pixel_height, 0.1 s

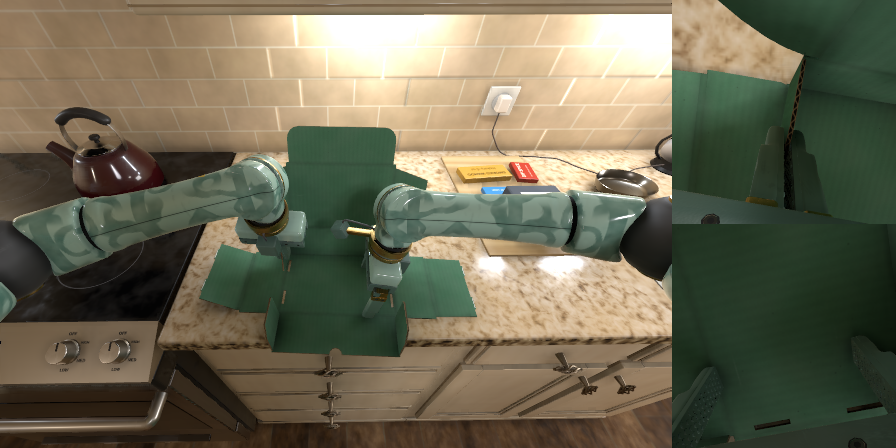R 64 495 309, -18 98 1, 4 0 100, 100. L -106 450 361, 2 97 23, 100 0 -9, 3. Base. Head 0 46. Camera 511, 0 72 70, 100 0 0

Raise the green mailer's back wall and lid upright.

R367287007501502500500 L284260039498501500500 B500500500
